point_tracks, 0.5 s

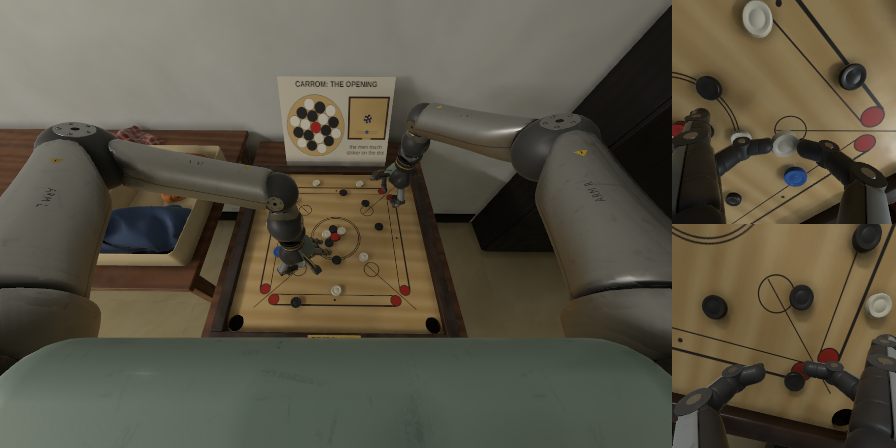R 190 -97 817, -14 57 81, -33 -80 50, 37, tips 0 -28 129, 23 98 133, 0 27 131, -23 103 129. L -103 120 674, 1 52 85, -77 55 -32, 24, tips 0 22 129, 23 -87 141, 0 -19 130, -23 -89 140. Base. Head 0 57. Camera 676, 0 -54 -84
0: (399.4, 171.7, 0.720)
1: (390.6, 202.4, 0.803)
2: (383.6, 190.8, 0.832)
3: (0.000, -0.028, 0.129)
4: (0.023, 0.098, 0.133)
5: (0.000, 0.027, 0.131)
6: (-0.023, 0.103, 0.129)
10: (293.8, 245.6, 0.572)
11: (294.6, 267.3, 0.667)
12: (306.6, 258.6, 0.681)
13: (0.000, 0.022, 0.129)
14: (0.023, -0.087, 0.141)
15: (0.000, -0.019, 0.130)
16: (-0.023, -0.089, 0.140)
base: (0.000, 0.000, 0.000)
head: (0.000, 0.995)

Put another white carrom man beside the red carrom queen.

0: (407.5, 169.3, 0.749)
1: (398.5, 199.2, 0.832)
2: (391.5, 188.2, 0.861)
3: (0.000, -0.027, 0.129)
4: (0.023, 0.103, 0.129)
5: (0.000, 0.026, 0.130)
10: (332.5, 226.6, 0.618)
11: (330.9, 247.3, 0.717)
12: (337.8, 242.0, 0.726)
13: (0.000, 0.017, 0.127)
15: (0.000, -0.013, 0.127)
